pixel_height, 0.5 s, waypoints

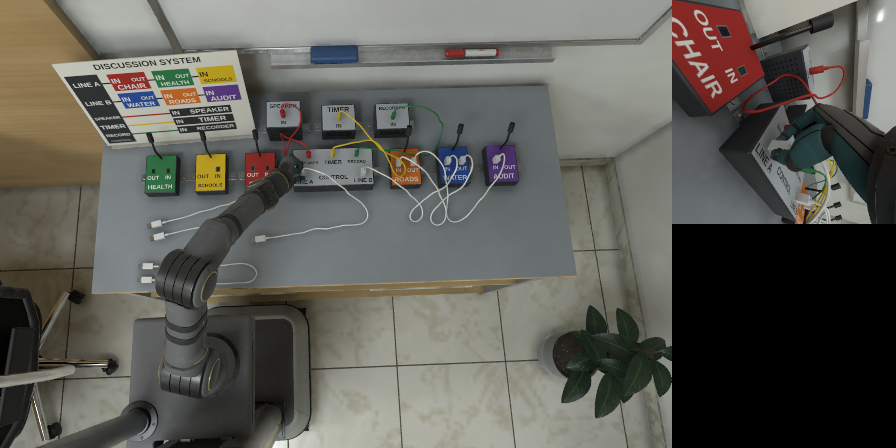R -72 1214 425, 49 87 3, 0 -3 100, 2, tips 11 30 103, 13 51 105, 6 38 52. Base. Camera 1280, 2 97 23, 100 -2 0

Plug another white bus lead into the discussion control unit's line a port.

R301173065500500500507t500494500i500505500m500500500 B500500500
